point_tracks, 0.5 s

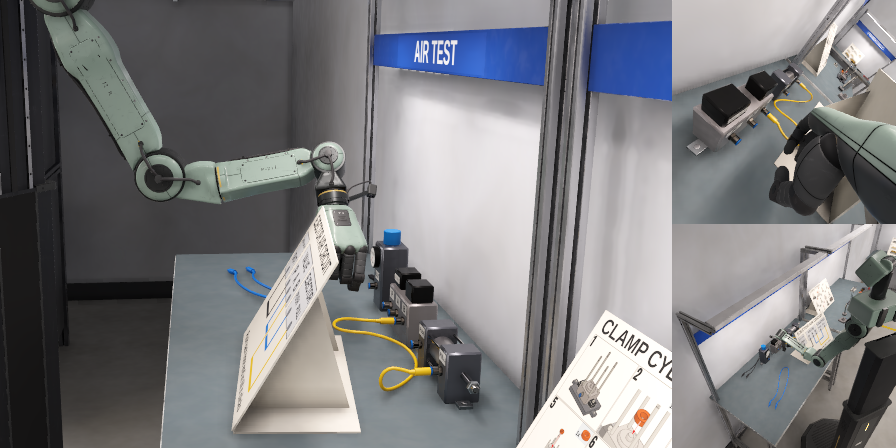R 20 128 1663, -8 96 28, 28 29 -91, 12, tips 22 35 129, 23 78 130, 8 52 89, -13 49 79. Base. Camera 565, 3 -98 -21
0: (350.1, 229.4, 1.630)
1: (342.7, 283.5, 1.678)
2: (347.3, 289.1, 1.649)
3: (0.022, 0.035, 0.129)
4: (0.023, 0.078, 0.130)
5: (0.008, 0.052, 0.089)
6: (-0.013, 0.049, 0.079)
base: (0.000, 0.000, 0.000)

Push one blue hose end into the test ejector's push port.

0: (317.9, 214.7, 1.729)
1: (308.1, 266.6, 1.772)
2: (315.9, 271.3, 1.746)
3: (0.022, 0.034, 0.129)
4: (0.024, 0.078, 0.131)
6: (-0.013, 0.049, 0.080)
